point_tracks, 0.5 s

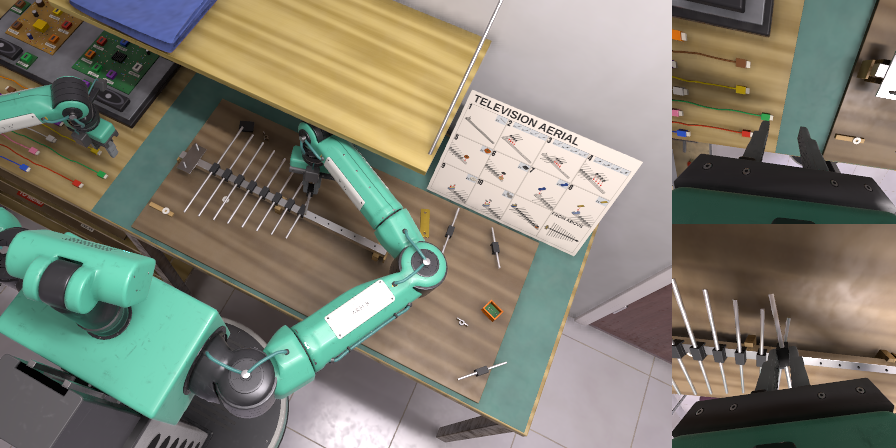R -62 -91 1389, -12 55 83, 98 19 2, 15. L -576 -189 1386, -3 39 92, 89 42 -15, 40. Base. Camera 1343, 4 -40 -92
0: (314.6, 155.4, 1.290)
1: (303.2, 185.1, 1.389)
2: (316.9, 187.8, 1.389)
10: (85.5, 120.2, 1.275)
11: (113.9, 152.0, 1.382)
12: (93.8, 142.3, 1.390)
base: (0.000, 0.000, 0.000)

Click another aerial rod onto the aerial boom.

0: (321.6, 173.4, 1.283)
1: (311.9, 203.3, 1.380)
2: (319.2, 206.5, 1.378)
10: (85.6, 120.2, 1.276)
11: (113.9, 151.9, 1.382)
12: (93.9, 142.2, 1.391)
